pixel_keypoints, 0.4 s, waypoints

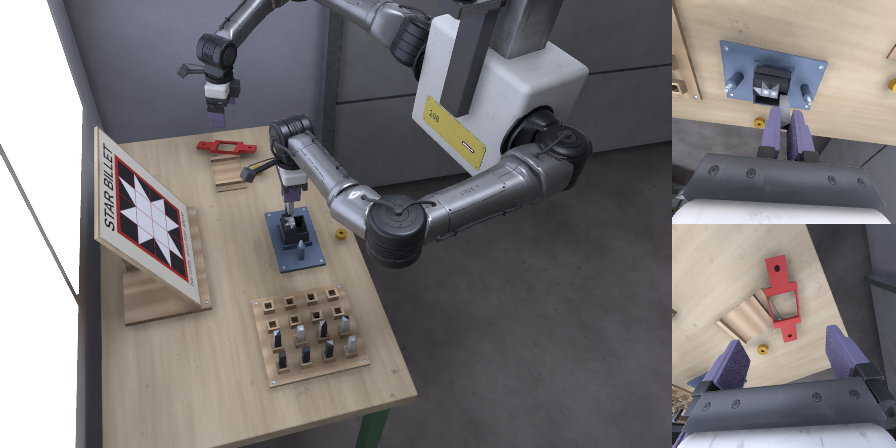R -297 -298 1439, -7 66 75, 11 -74 67, 94. L -103 -70 1252, -7 66 75, -28 -73 62, 12. Camera 1034, 7 -66 -75

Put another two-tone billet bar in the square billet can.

R383271500 L455410514454461512456473516
